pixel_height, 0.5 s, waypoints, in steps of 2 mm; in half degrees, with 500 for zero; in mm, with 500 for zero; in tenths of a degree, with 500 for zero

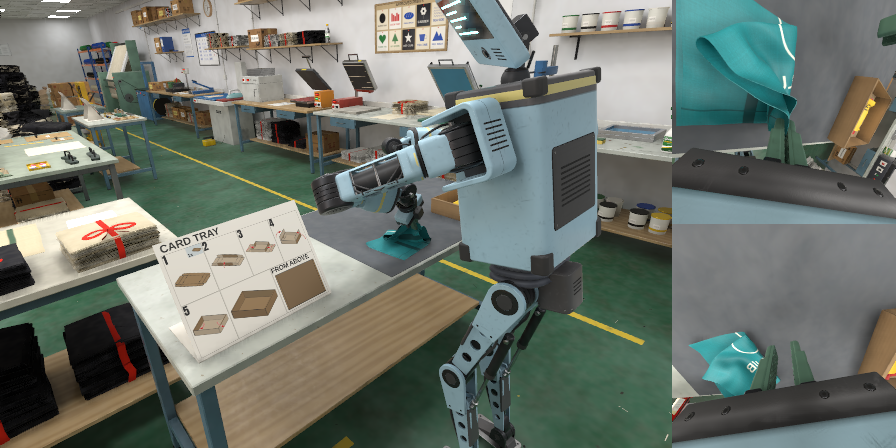R 220 557 1514, 12 98 -13, 68 2 74, 20. L 251 586 1320, 31 82 49, 56 -57 61, 2. Base. Camera 1474, -2 40 92, 100 5 0

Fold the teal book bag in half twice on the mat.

R398198459500500500500 L415222446501500499498 B500500500
